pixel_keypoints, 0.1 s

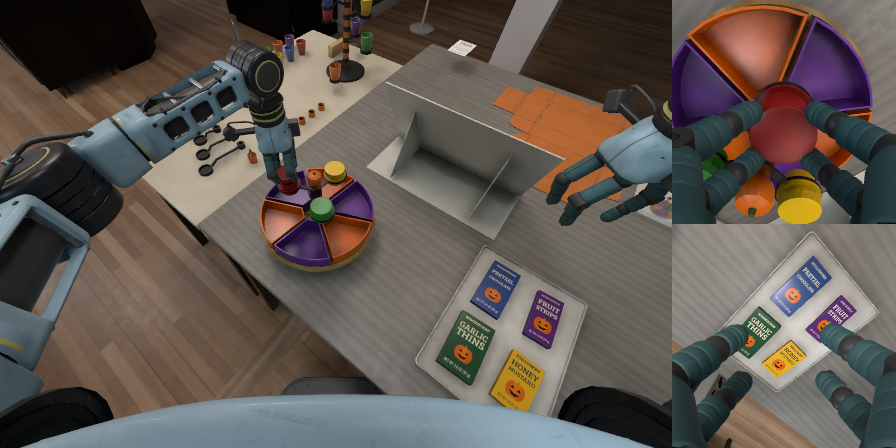R 351 -26 402, -3 53 85, 99 -8 8, 46, tips 19 -31 131, 19 31 131, -19 31 131, -19 -31 131. L -111 -117 622, 7 56 83, -10 -82 56, 26, tips 18 21 130, 19 -21 130, -19 -21 130, -19 20 130. Base. Head 0 57. Camera 659, 0 -54 -84

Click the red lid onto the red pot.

R830372500721474500766469501t500500500i500500500m500500500r500500500 L430352515448414502448429515t498480493i507531485m507531485r507471486 B500500500 E500500
